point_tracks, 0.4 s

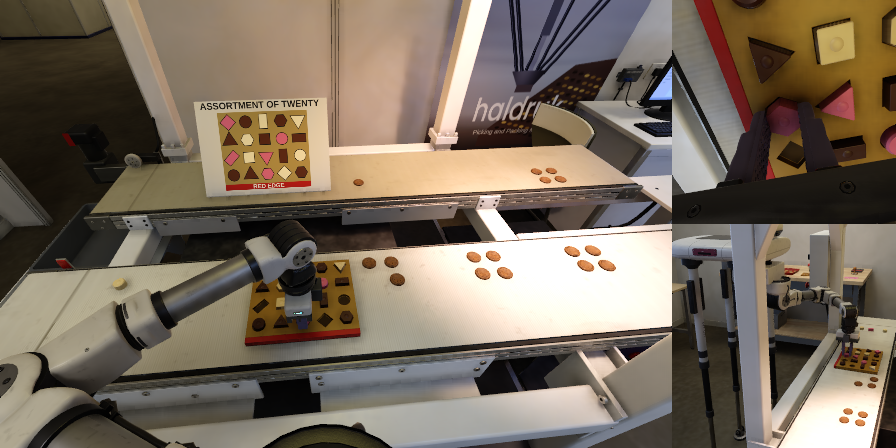R -72 200 645, 0 74 67, -9 -67 74, 25. Base. Head -4 42. Camera 616, 0 -74 -67
0: (296.8, 281.8, 0.565)
1: (301.6, 325.5, 0.628)
2: (301.5, 306.7, 0.662)
base: (0.000, 0.000, 0.000)
head: (-0.068, 0.739)

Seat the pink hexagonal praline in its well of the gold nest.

0: (296.9, 283.5, 0.568)
1: (301.7, 330.1, 0.626)
2: (301.5, 305.1, 0.671)
head: (-0.068, 0.741)
